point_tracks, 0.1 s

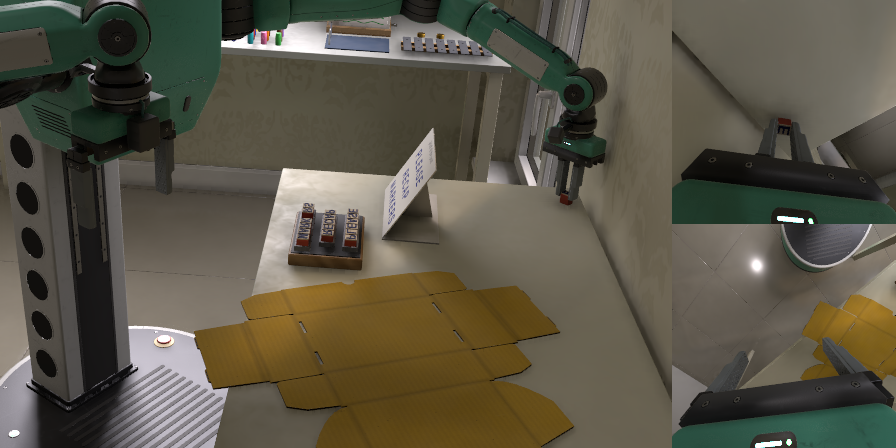R -249 -29 1055, -6 88 47, 58 -35 73, 110. L 454 -64 1738, -2 89 45, -65 -36 67, 19. Base. Camera 754, 6 -88 -47
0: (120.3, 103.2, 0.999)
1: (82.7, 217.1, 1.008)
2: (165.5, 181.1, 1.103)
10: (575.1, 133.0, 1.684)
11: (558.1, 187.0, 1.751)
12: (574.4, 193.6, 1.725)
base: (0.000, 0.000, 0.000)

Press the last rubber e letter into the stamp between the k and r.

0: (120.3, 103.2, 0.999)
1: (82.7, 217.1, 1.008)
2: (165.5, 181.0, 1.103)
10: (577.4, 119.8, 1.672)
11: (564.1, 176.3, 1.733)
12: (572.4, 179.7, 1.719)
